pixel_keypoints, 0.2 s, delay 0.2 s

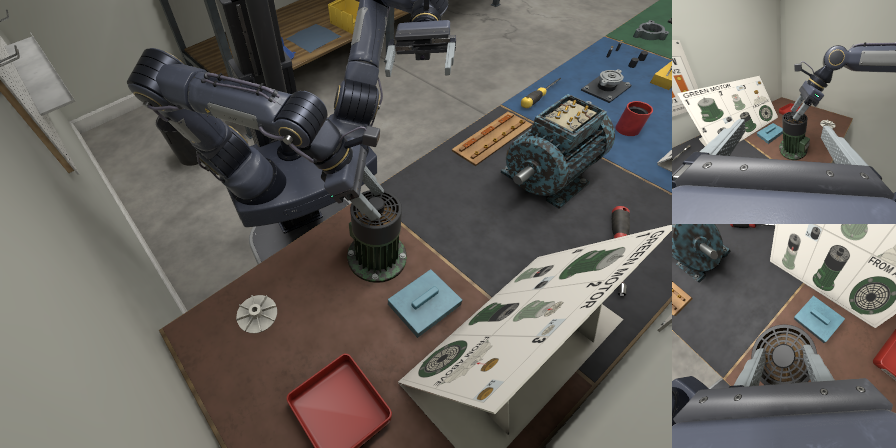R 75 -44 794, 59 56 58, -16 78 -60, 54. L 169 -321 848, -21 87 -45, -95 -8 29, 110. Base. Camera 795, -9 -62 -78

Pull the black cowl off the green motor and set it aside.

R502406503539456488537476518 L586211500549269500612266500 B500500500
